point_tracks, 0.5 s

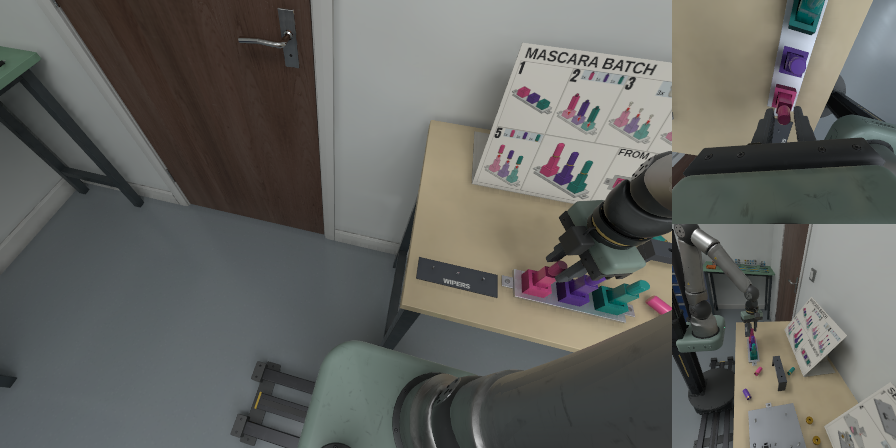R 389 74 552, 0 54 84, 7 84 -53, 27. Base. Camera 1458, 0 -53 -85
0: (609.5, 229.7, 0.451)
1: (553.2, 253.3, 0.565)
2: (565.3, 278.3, 0.540)
base: (0.000, 0.000, 0.000)

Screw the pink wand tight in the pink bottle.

0: (609.4, 229.9, 0.451)
1: (550.4, 254.0, 0.565)
2: (568.3, 277.9, 0.540)
